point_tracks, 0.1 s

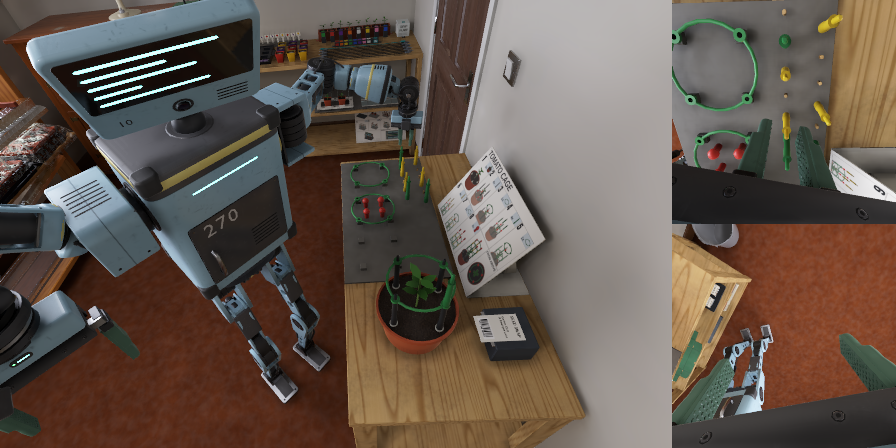R -311 196 425, 11 70 70, -70 56 -45, 110. L 269 -318 1344, 8 69 72, 97 12 -22, 26. Base. Camera 973, -9 -69 -72
0: (4.9, 336.6, 0.341)
1: (132.0, 345.0, 0.454)
2: (22.6, 426.8, 0.395)
10: (406.4, 112.4, 1.258)
11: (410.4, 141.3, 1.339)
12: (398.3, 140.5, 1.349)
base: (0.000, 0.000, 0.000)

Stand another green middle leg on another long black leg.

0: (5.1, 337.0, 0.341)
1: (132.1, 345.4, 0.454)
2: (22.6, 427.1, 0.395)
10: (404.3, 111.0, 1.303)
11: (408.4, 139.0, 1.384)
12: (396.6, 138.3, 1.395)
